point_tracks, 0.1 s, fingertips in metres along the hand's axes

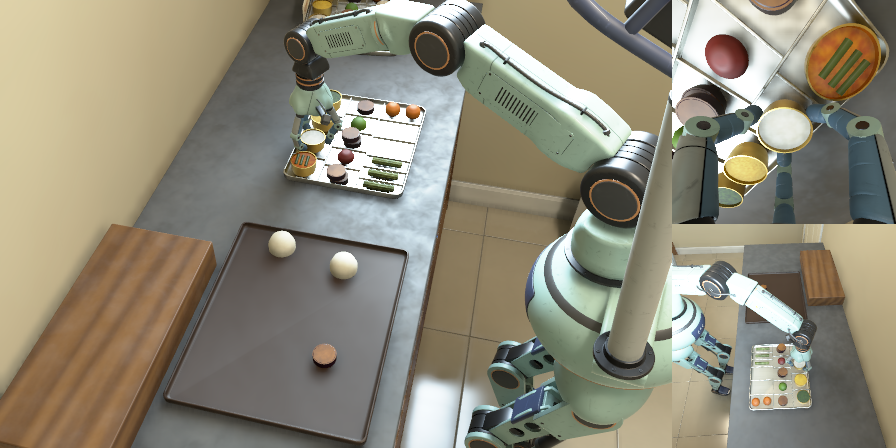R -52 -198 1604, 2 69 72, -99 -9 11, 53, tips 0 -34 147, 31 17 147, -29 17 147. Base. Camera 1067, -1 -68 -73
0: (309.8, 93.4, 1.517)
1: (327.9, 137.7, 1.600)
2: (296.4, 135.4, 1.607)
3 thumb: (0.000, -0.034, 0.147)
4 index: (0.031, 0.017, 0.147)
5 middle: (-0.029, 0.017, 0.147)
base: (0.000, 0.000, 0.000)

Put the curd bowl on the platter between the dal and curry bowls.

0: (309.2, 88.7, 1.500)
1: (328.9, 133.8, 1.583)
2: (294.3, 131.3, 1.591)
3 thumb: (0.000, -0.038, 0.147)
4 index: (0.034, 0.019, 0.147)
5 middle: (-0.033, 0.019, 0.147)
